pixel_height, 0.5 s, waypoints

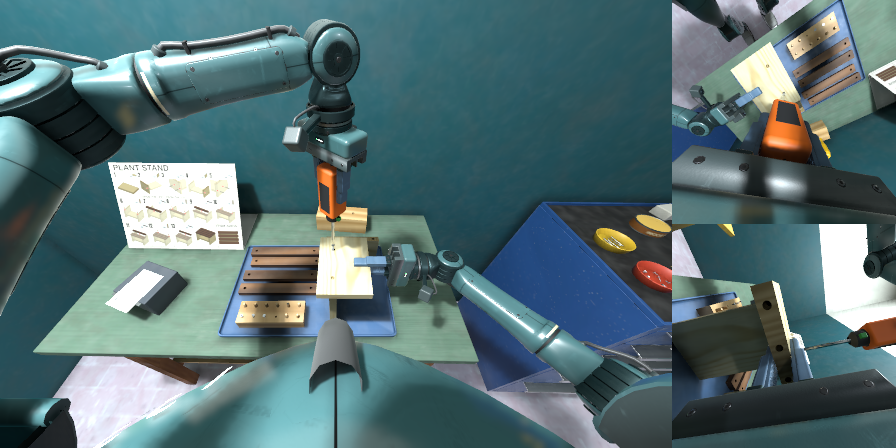R 53 446 307, -100 1 1, -1 -100 0, 18. L -8 255 346, 0 100 1, -72 -1 70, 42. Base. Head 0 45. Camera 644, 0 71 71, 100 0 0

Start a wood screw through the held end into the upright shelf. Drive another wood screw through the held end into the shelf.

R357266193500500497483 L331192382499501500490 B500500500
